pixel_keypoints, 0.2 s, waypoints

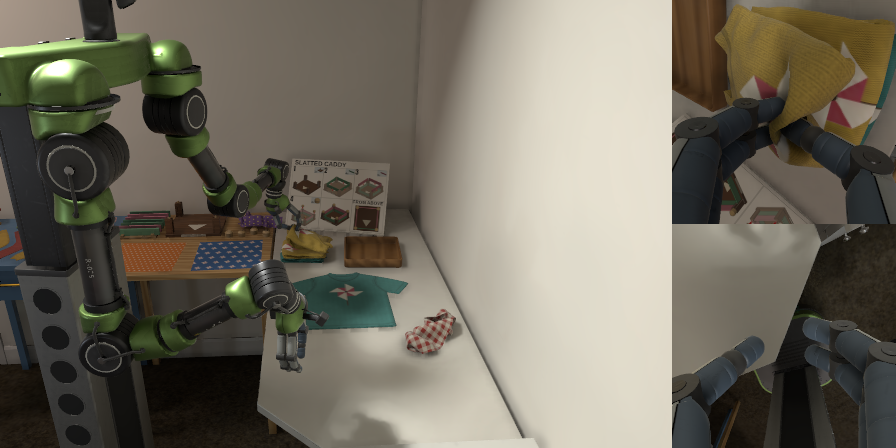R -85 293 1208, 9 92 39, -29 39 -87, 30, tips 0 -24 146, 12 23 147, -12 23 147. L -153 15 2065, 53 77 35, -84 51 17, 0, tips 0 5 141, 12 -7 144, -12 -9 145. Base. Camera 914, 0 -92 -38

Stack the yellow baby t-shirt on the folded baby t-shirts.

R454629500463690497457708502t500501500i500500500m500499500 L439471501453511502457508502t500483490i500516492m500518492
